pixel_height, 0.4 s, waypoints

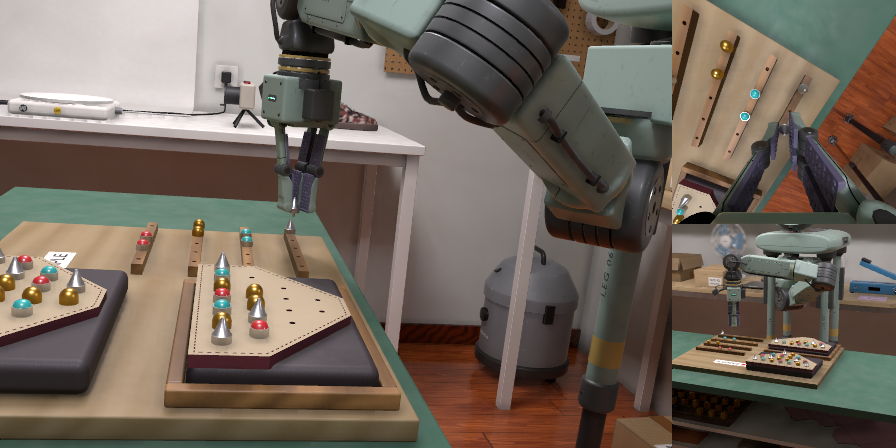R -38 168 914, 0 100 0, 81 0 59, 13. Camera 258, 2 21 98, 100 -9 0

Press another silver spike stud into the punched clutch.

R273206107500500500487
